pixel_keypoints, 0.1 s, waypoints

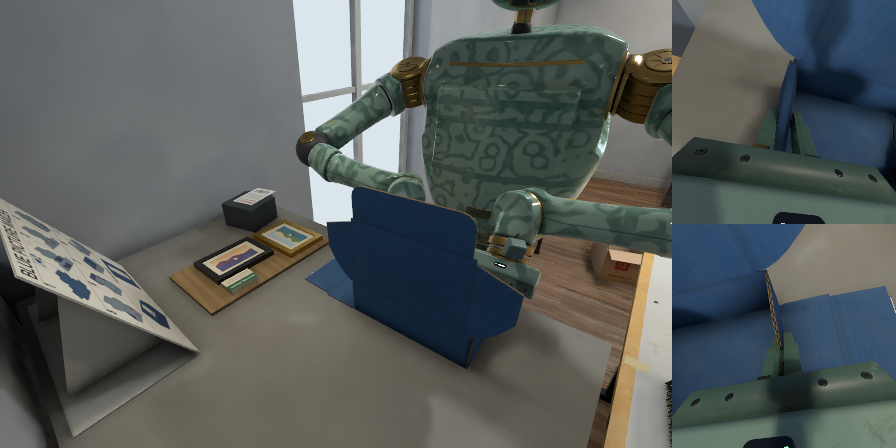R 78 130 700, -34 94 1, -77 -28 58, 3. L 244 172 561, -37 93 -3, -76 -29 58, 20. Base. Camera 474, -5 -88 -48

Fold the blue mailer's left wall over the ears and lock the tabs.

R554514503538594506531590501 L665555499633647495652659502 B500500500
